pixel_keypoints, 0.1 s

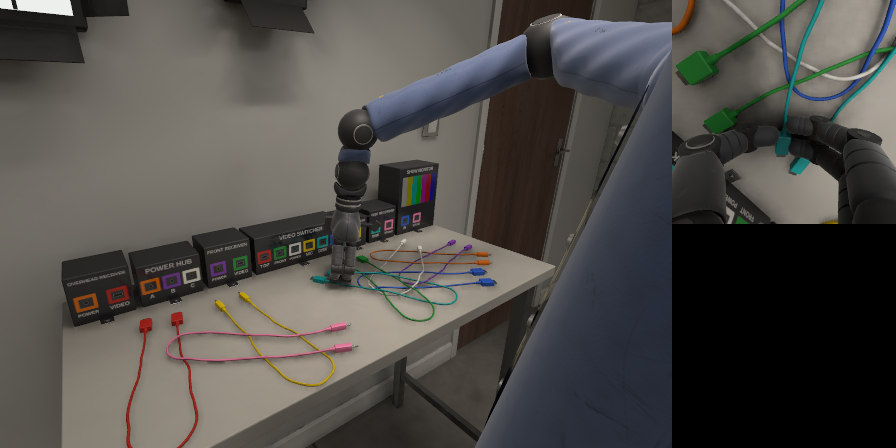R 7 130 909, -11 94 32, 4 33 -94, 8, tips 0 -17 157, 15 11 158, -15 16 159. Base. Camera 423, 0 -95 -33

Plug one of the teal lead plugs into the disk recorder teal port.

R508498493502563490502567497t500512494i500491496m500490494 B500500500
